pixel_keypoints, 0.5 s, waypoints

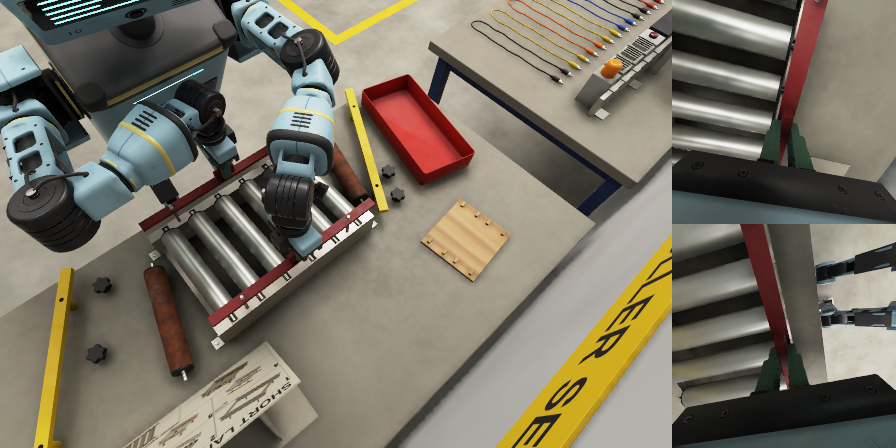R -263 -126 940, -3 49 87, -66 -67 35, 11. L -80 59 841, -2 50 87, 66 66 -36, 11. Base. Camera 1716, 3 -49 -87

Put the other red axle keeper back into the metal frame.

R378372515392427515387419511 L458504515465550516458540511 B500500500
